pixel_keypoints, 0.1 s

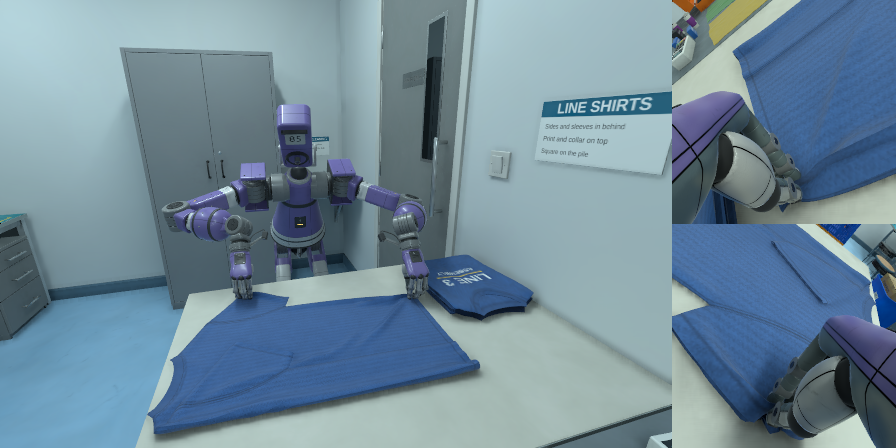R -280 225 1019, 2 95 32, 19 31 -93, 0, tips 15 37 125, 22 51 126, 6 50 125, -13 47 122. L 234 219 996, 2 95 32, -20 -31 93, 0, tips 15 -37 125, 22 -51 126, 6 -51 126, -13 -47 122. Base. Camera 1334, -2 -95 -30

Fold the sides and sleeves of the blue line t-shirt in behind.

R408549507412597509412602509t506540478i497476488m499489493r500500500 L575547507570594513575602504t505458477i496525487m499513493r500500500
